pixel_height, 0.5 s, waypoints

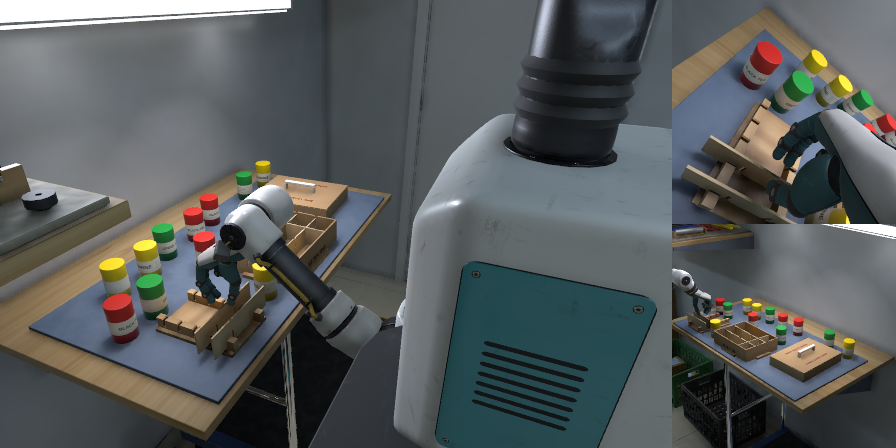R -212 512 678, 0 100 -1, -92 1 40, 22, tips 15 28 124, 24 65 125, 6 66 125, -10 40 66, -22 39 60. Base. Camera 603, 0 46 89, 100 -1 0

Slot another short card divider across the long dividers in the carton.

R223306066500500500486t500508500i500493500m500493500r500500500l500500500 B500500500
